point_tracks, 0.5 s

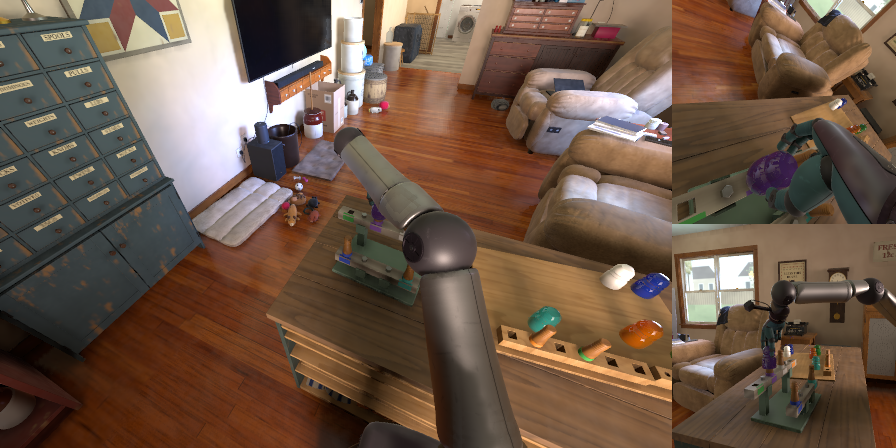R 140 -74 800, 1 71 70, 97 -19 18, 50, tips 14 14 124, 25 79 125, 6 79 125, -10 40 60, -22 40 55. Base. Camera 735, 0 -72 -69
0: (386.1, 164.3, 0.716)
1: (370.3, 200.6, 0.794)
2: (391.8, 196.7, 0.806)
3: (0.014, 0.014, 0.124)
4: (0.025, 0.079, 0.125)
5: (0.006, 0.079, 0.125)
6: (-0.010, 0.040, 0.060)
7: (-0.022, 0.040, 0.055)
base: (0.000, 0.000, 0.000)

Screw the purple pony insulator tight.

0: (385.7, 164.7, 0.717)
1: (370.4, 201.0, 0.794)
2: (391.2, 197.2, 0.807)
3: (0.015, 0.015, 0.124)
4: (0.023, 0.078, 0.125)
5: (0.007, 0.078, 0.125)
6: (-0.010, 0.040, 0.064)
7: (-0.021, 0.039, 0.058)
